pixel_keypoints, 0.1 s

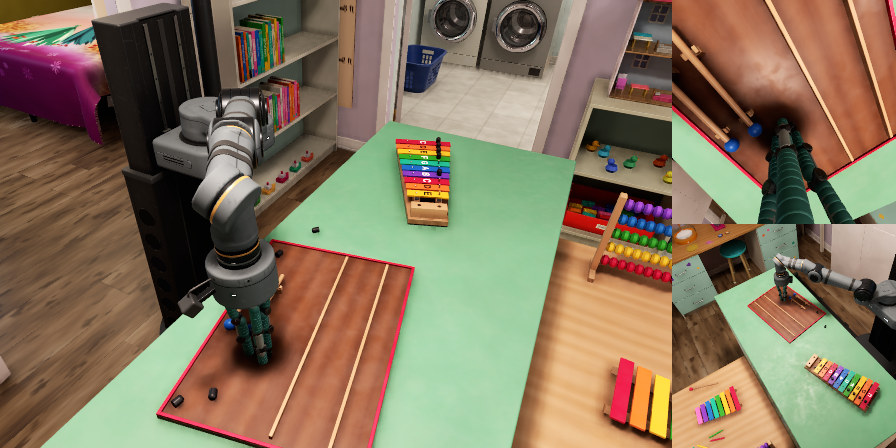R -129 209 806, 5 82 57, 99 2 -12, 21. Base. Camera 665, 2 -81 -58

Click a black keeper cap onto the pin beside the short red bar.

R413606502411684502435686502 B500500500
